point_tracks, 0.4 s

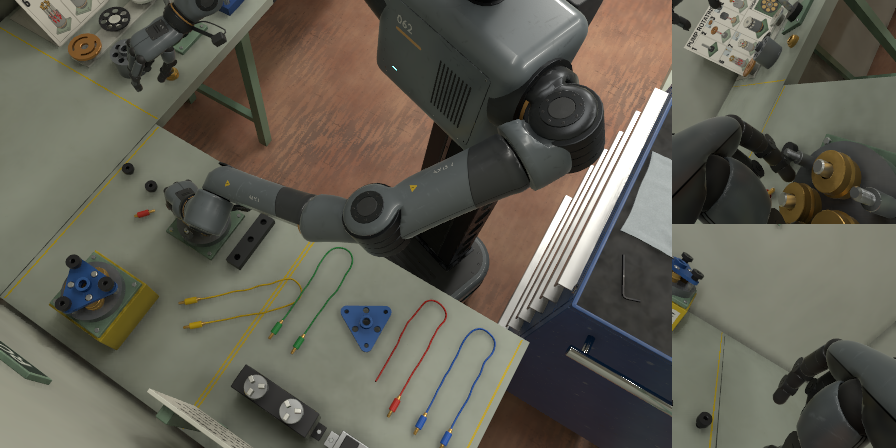R -398 -308 1173, -34 51 79, -76 35 -55, 23, tips 16 19 124, 26 74 125, 6 44 75, -13 40 66. L -328 -24 1218, -26 44 86, 51 82 -26, 23, tips 17 -19 123, 26 -72 125, 6 -45 64, -14 -43 56. Camera 2023, -1 -40 -92
0: (152.6, 34.5, 1.078)
1: (157.9, 76.4, 1.185)
2: (138.6, 80.6, 1.161)
3: (0.016, 0.019, 0.124)
4: (0.026, 0.074, 0.125)
5: (0.006, 0.044, 0.075)
6: (-0.013, 0.040, 0.066)
10: (188.8, 184.9, 1.115)
11: (191.2, 220.0, 1.212)
12: (182.6, 204.2, 1.224)
13: (0.017, -0.019, 0.123)
14: (0.026, -0.072, 0.125)
15: (0.006, -0.045, 0.064)
16: (-0.014, -0.043, 0.056)

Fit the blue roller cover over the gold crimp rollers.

0: (152.7, 34.3, 1.078)
1: (158.1, 76.3, 1.185)
2: (138.6, 80.5, 1.161)
3: (0.017, 0.019, 0.124)
5: (0.006, 0.044, 0.074)
10: (181.9, 171.8, 1.065)
11: (184.9, 209.4, 1.163)
12: (176.0, 193.2, 1.174)
15: (0.006, -0.043, 0.071)
16: (-0.014, -0.042, 0.061)
